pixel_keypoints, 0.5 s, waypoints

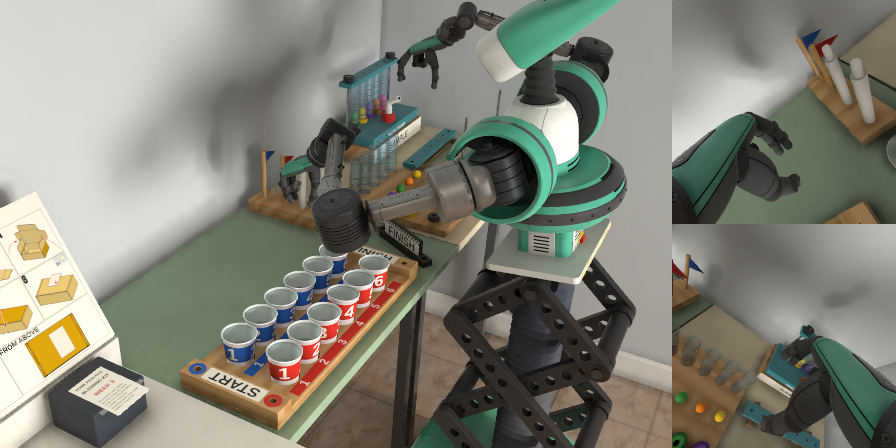R 224 -393 2134, -7 86 51, -87 -30 39, 82, tips 15 -1 124, 24 95 125, 6 95 126, -10 41 66, -22 39 60. L -82 -60 1856, -3 88 48, 84 28 -46, 34, tips 15 -21 125, 24 -70 126, 6 -69 126, -10 -40 66, -22 -39 59. Base. Camera 998, 2 -87 -49

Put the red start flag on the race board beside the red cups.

R586221500598291499563277501t500500500i500500501m500500500r500500500l500500500 L445317572453388571439380569t500496500i500502500m500501500r500500500l501500500 B500500500
